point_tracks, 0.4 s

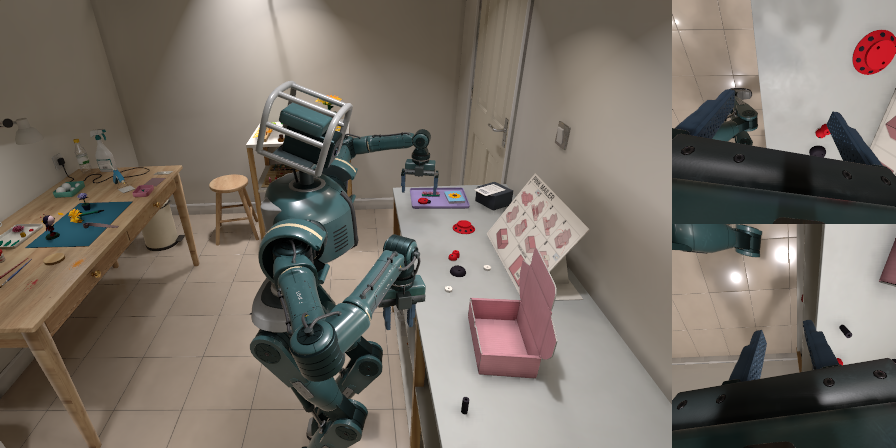R 153 240 1050, 5 87 49, 99 -11 10, 45. L 327 -133 1696, 5 87 49, 96 9 -26, 110. Base. Camera 935, -5 -87 -49
0: (398.8, 281.7, 0.992)
1: (384.8, 323.2, 1.047)
2: (410.8, 319.5, 1.054)
10: (419.5, 160.6, 1.638)
11: (434.9, 190.5, 1.679)
12: (401.5, 188.1, 1.713)
base: (0.000, 0.000, 0.000)

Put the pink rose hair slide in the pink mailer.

0: (398.8, 281.6, 0.992)
1: (384.8, 323.1, 1.047)
2: (410.7, 319.5, 1.054)
10: (419.5, 160.6, 1.638)
11: (434.8, 190.5, 1.679)
12: (401.4, 188.1, 1.713)
base: (-0.017, 0.061, -0.042)
